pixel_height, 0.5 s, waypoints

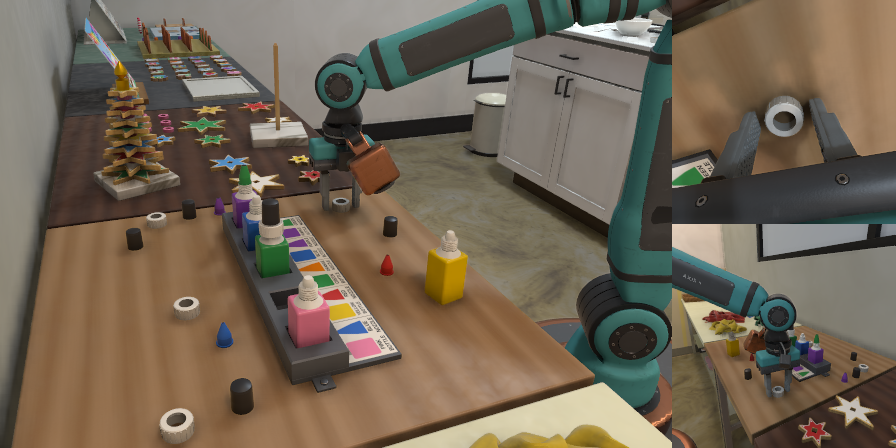R 16 438 980, 0 100 0, 97 0 24, 47. Base. Camera 454, 1 44 90, 100 -2 0

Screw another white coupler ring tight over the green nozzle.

R339196026500489501475
